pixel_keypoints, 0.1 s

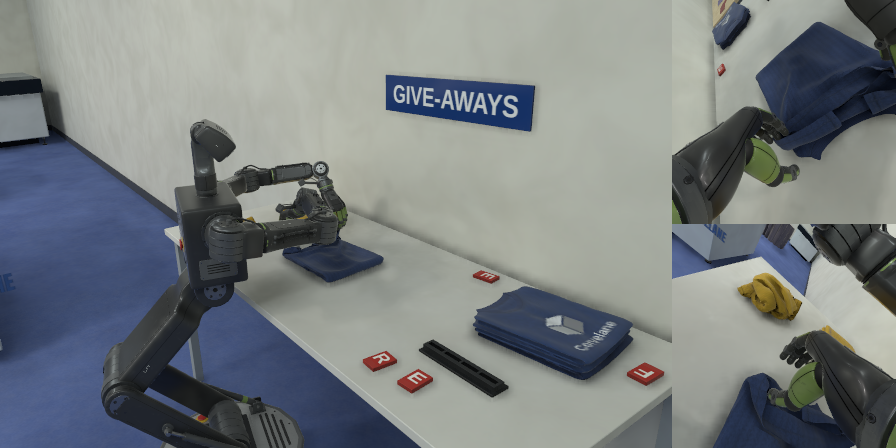R -182 44 2096, -4 89 45, -57 -39 72, 50, tips 15 14 124, 21 79 125, 4 79 125, -13 79 122, -27 82 109. L -23 3 2208, -4 90 44, -58 -38 72, 50, tips 14 -14 124, 21 -79 125, 4 -79 125, -13 -80 122, -28 -82 109. Base. Camera 828, -3 -94 -34

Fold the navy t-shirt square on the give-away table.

R452468498457518494448505500t500498500i500502500m500502500r500502500l500502500 L495454500487491500499501497t501502500i500498500m500498500r500499500l500498500 B500500500
